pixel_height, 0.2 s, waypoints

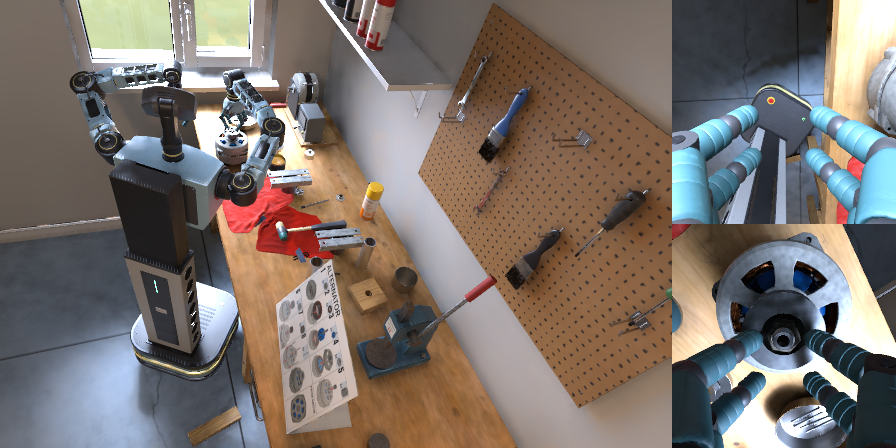R -242 1116 1550, 0 100 0, -97 0 23, 30, tips 19 -23 131, 19 23 131, -19 23 131, -19 -23 131. L -456 1081 1471, -1 100 2, 96 0 29, 36, tips 19 26 131, 19 -26 131, -19 -26 131, -19 25 131. Base. Camera 1281, 14 72 68, 98 -19 0

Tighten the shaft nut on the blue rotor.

R230124164501422501501t500500501i500500500m500500500r500500499 L177120200500500500499i500500500m500500500r500499499 B500500500
